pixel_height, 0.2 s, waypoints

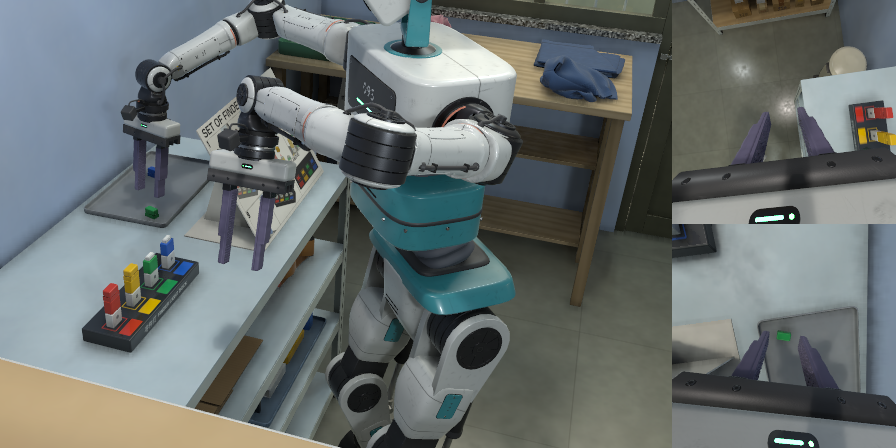R -384 882 1656, -8 99 -11, -84 0 55, 49. L -120 712 1108, -10 94 -33, -96 0 30, 46. Base. Camera 962, 2 50 87, 100 -4 0

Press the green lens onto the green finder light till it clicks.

R149192066500500500500 L240257250 B500500500
